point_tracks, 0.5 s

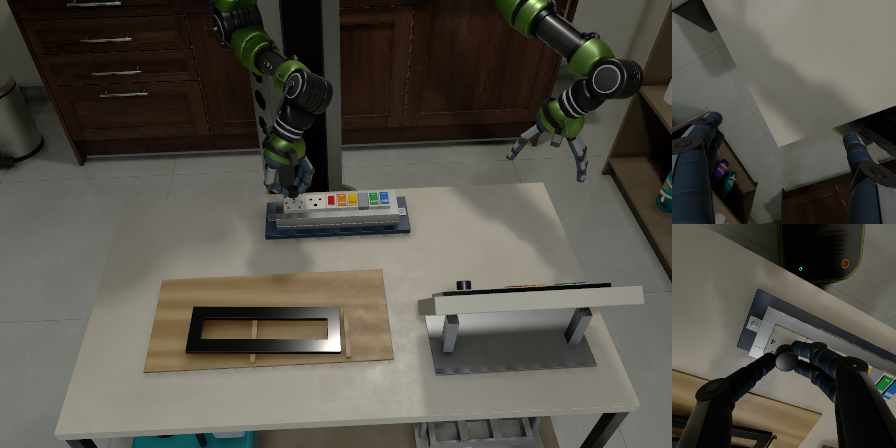R -99 -78 1269, 7 67 74, 84 -44 32, 15, tips 0 -16 144, 12 16 146, -12 17 146. L 451 -130 1232, 2 69 72, -90 -30 32, 126, tips 0 75 145, 12 -74 147, -12 -74 147. Base. Camera 1762, -2 -70 -72
0: (282.8, 145.6, 1.181)
1: (283.2, 191.0, 1.263)
2: (297.1, 184.3, 1.275)
3: (0.000, -0.016, 0.144)
4: (0.012, 0.016, 0.146)
5: (-0.012, 0.017, 0.146)
10: (560.1, 115.9, 1.145)
11: (511.5, 153.5, 1.255)
12: (580.9, 171.6, 1.209)
13: (0.000, 0.075, 0.145)
14: (0.012, -0.074, 0.147)
15: (-0.012, -0.074, 0.147)
base: (0.000, 0.000, 0.000)

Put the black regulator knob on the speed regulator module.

0: (282.9, 146.8, 1.181)
1: (286.2, 190.7, 1.266)
2: (294.3, 186.7, 1.273)
3: (0.000, 0.005, 0.134)
4: (0.012, -0.003, 0.138)
5: (-0.012, -0.001, 0.139)
10: (560.3, 116.0, 1.145)
11: (511.6, 153.5, 1.255)
12: (581.0, 171.7, 1.209)
